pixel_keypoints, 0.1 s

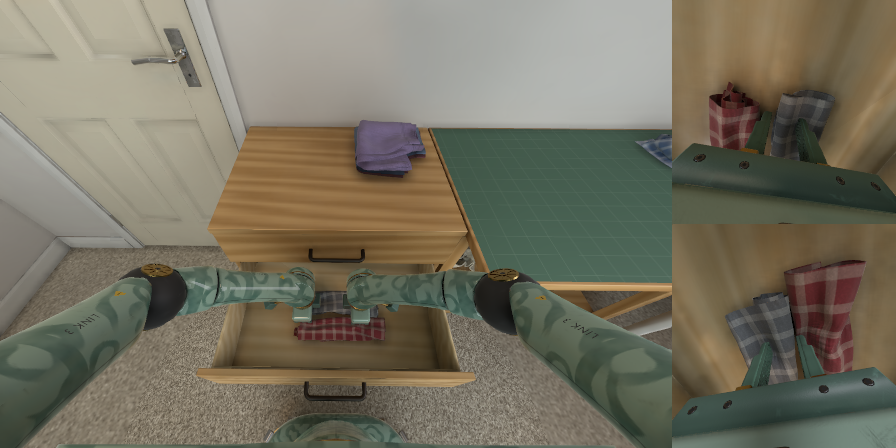R 63 262 760, 0 53 85, -1 85 -53, 35. L -87 260 764, 1 54 84, 1 -84 54, 35. Base. Head 0 52. Camera 1281, 0 -62 -78

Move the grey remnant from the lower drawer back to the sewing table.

R523611505519614504520642505 L466609505 B500500500 E500500
